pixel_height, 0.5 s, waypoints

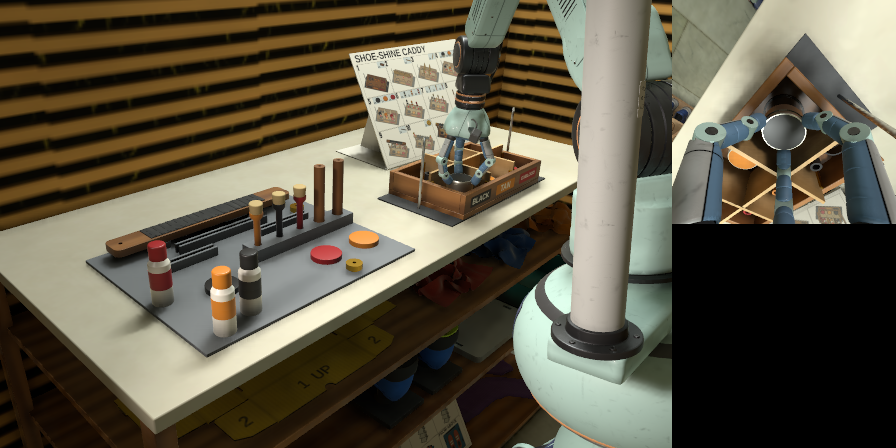R 274 455 1221, -1 100 1, -85 -1 52, 47, tips 0 -31 147, 27 16 146, -28 16 146. Base. Camera 527, 1 43 91, 100 -2 0

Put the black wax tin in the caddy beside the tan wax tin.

R460179063500500500485t500502499i498499500m502499500 B500500500
